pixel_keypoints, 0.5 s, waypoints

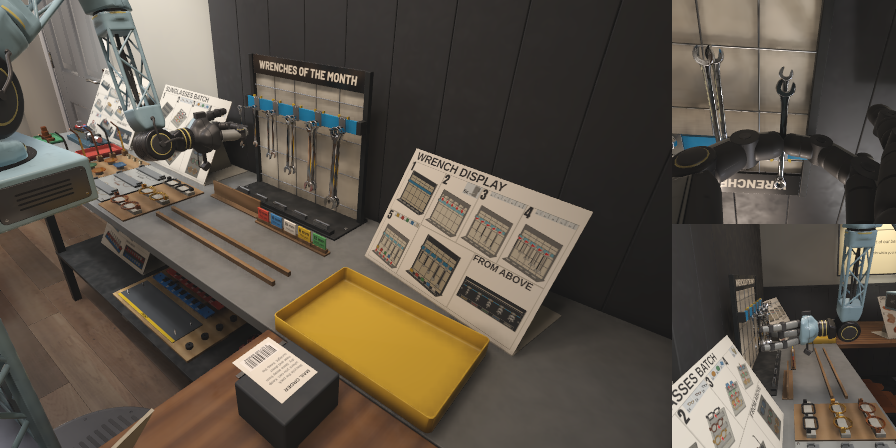R -290 -294 1256, 65 -33 69, -76 -33 56, 0, tips 0 -12 158, 30 95 176, 0 8 160, -30 95 176. Camera 1437, 3 -88 -48

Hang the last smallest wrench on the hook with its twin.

R381363521417356518410353522t500504498i500500500m500494496r500501500
